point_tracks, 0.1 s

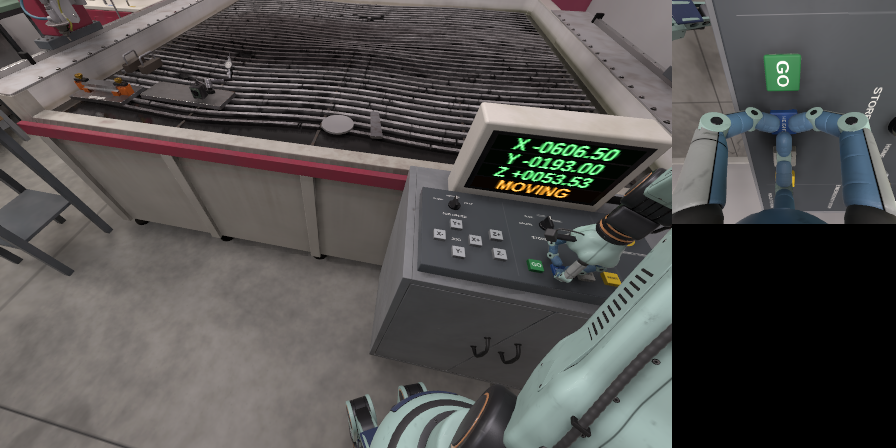R 538 110 631, 0 61 79, 69 -57 45, 12, tips 0 -14 133, 12 7 132, -12 7 133. Base. Head -12 52. Camera 1512, 0 -62 -79
0: (599.2, 241.0, 0.537)
1: (557.4, 273.5, 0.624)
2: (561.5, 264.8, 0.638)
3: (0.000, -0.014, 0.133)
4: (0.012, 0.007, 0.132)
5: (-0.012, 0.007, 0.133)
base: (0.000, 0.000, 0.000)
head: (-0.209, 0.907)

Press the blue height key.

0: (600.8, 239.9, 0.533)
1: (558.5, 272.8, 0.621)
2: (562.6, 263.9, 0.635)
3: (0.000, -0.014, 0.132)
4: (0.012, 0.007, 0.133)
head: (-0.209, 0.904)
